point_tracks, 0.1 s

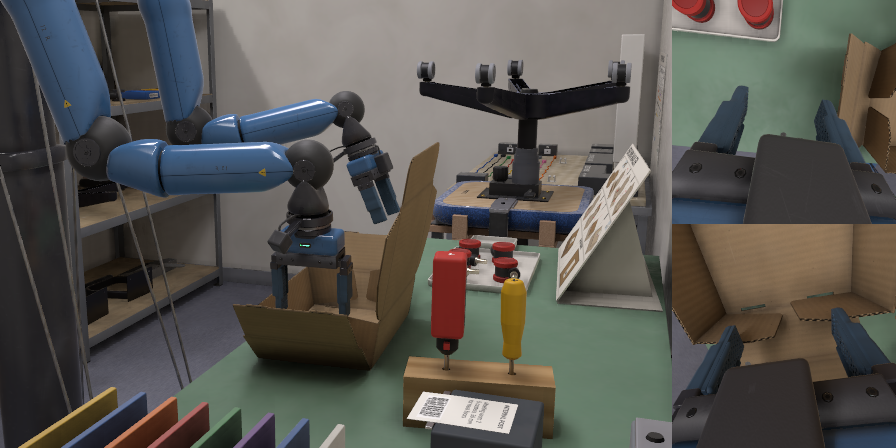R -36 128 1237, 2 96 29, 96 6 -29, 91. L 101 -24 1634, 36 93 8, -40 24 -89, 70. Base. Camera 486, 0 -98 -22
0: (309.3, 231.5, 1.203)
1: (278.1, 302.2, 1.253)
2: (346.3, 308.9, 1.221)
10: (363.5, 156.5, 1.624)
11: (376.9, 216.4, 1.595)
12: (392.0, 206.6, 1.674)
base: (0.000, 0.000, 0.000)

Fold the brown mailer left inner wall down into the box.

0: (311.0, 237.7, 1.204)
1: (278.3, 307.5, 1.254)
2: (346.9, 315.6, 1.222)
10: (362.5, 173.9, 1.636)
11: (378.0, 233.1, 1.605)
12: (389.3, 223.5, 1.688)
